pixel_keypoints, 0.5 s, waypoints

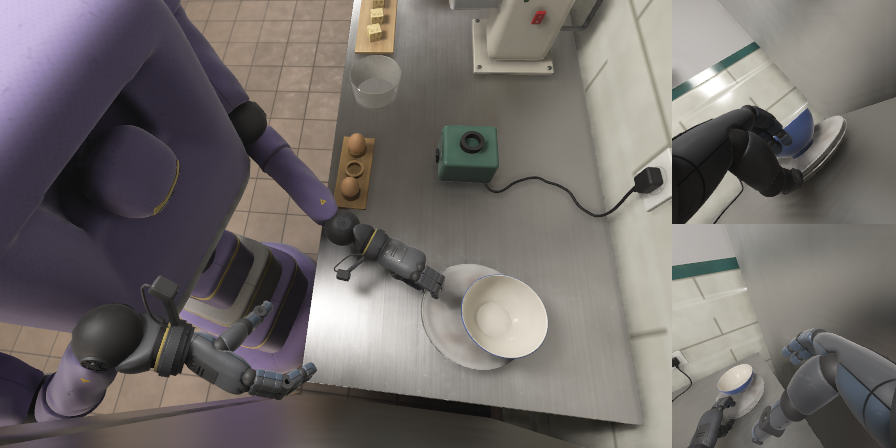R -70 153 485, 73 -19 65, 56 71 -42, 83, tips 17 -11 104, 26 92 107, 7 92 107. L 178 124 723, 66 57 49, -57 -3 82, 32, tips 17 -16 105, 26 -63 106, 7 -63 106. Camera 1681, -10 -39 -92

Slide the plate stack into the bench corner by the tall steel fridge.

R357737500 L564582451575614485596625504t499498500i500502500m500502500
